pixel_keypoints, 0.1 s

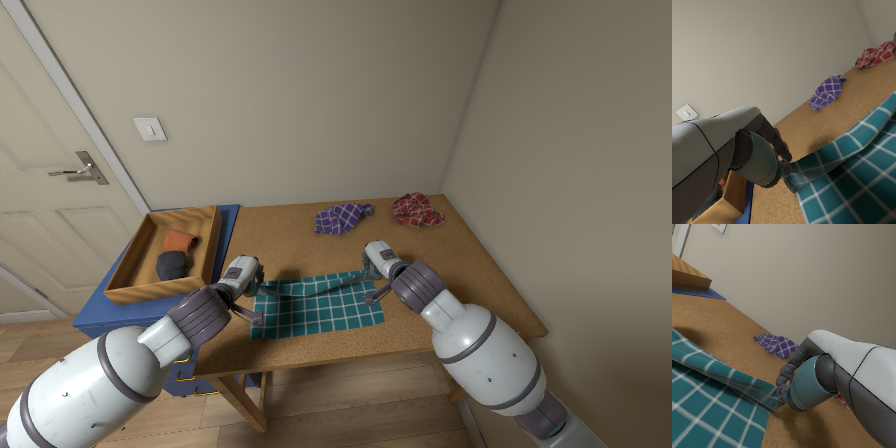R 105 135 758, -8 47 88, -22 -87 45, 0, tips 22 53 151, 30 69 154, 6 65 152. L -228 171 720, 0 46 89, -2 89 -46, 0, tips 22 -54 151, 30 -70 155, 6 -65 152. Base. Head -6 41. Camera 1507, 0 -75 -66

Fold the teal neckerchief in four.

R545561492536582497534573496t502519493i499483493m500496498 L406588491420607496421596495t502481492i499516494m500502499 B500500500
